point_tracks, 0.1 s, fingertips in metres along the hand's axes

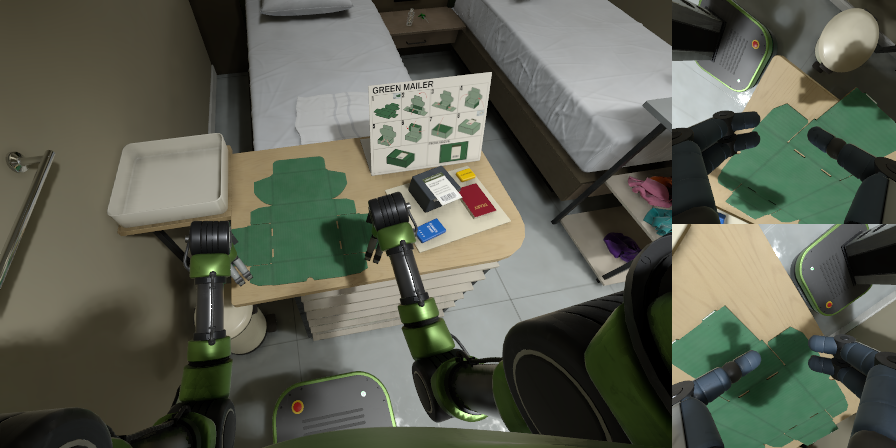R 112 71 874, -11 65 75, -33 69 -65, 46, tips 0 -32 130, 12 31 131, -12 31 131. L -265 127 840, 15 61 78, -62 -55 56, 46, tips 0 32 130, 12 -31 131, -12 -31 131. Base. Head -10 58. Camera 864, 0 -53 -85
0: (383.9, 220.0, 0.784)
1: (377.2, 239.4, 0.895)
2: (371.4, 256.6, 0.853)
3 thumb: (0.000, -0.032, 0.130)
4 index: (0.012, 0.031, 0.131)
5 middle: (-0.012, 0.031, 0.131)
10: (218.5, 245.2, 0.746)
11: (232.8, 262.1, 0.858)
12: (243.6, 277.4, 0.821)
13 thumb: (0.000, 0.032, 0.130)
14 index: (0.012, -0.031, 0.131)
15 middle: (-0.012, -0.031, 0.131)
base: (0.000, 0.000, 0.000)
head: (-0.175, 1.014)

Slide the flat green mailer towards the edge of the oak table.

0: (383.1, 217.8, 0.792)
1: (376.4, 237.2, 0.904)
2: (370.4, 254.1, 0.862)
5 middle: (-0.012, 0.032, 0.131)
10: (218.6, 242.7, 0.755)
11: (233.4, 259.1, 0.867)
12: (245.1, 273.5, 0.831)
13 thumb: (0.000, 0.032, 0.129)
14 index: (0.012, -0.031, 0.130)
15 middle: (-0.012, -0.031, 0.130)
head: (-0.173, 1.014)
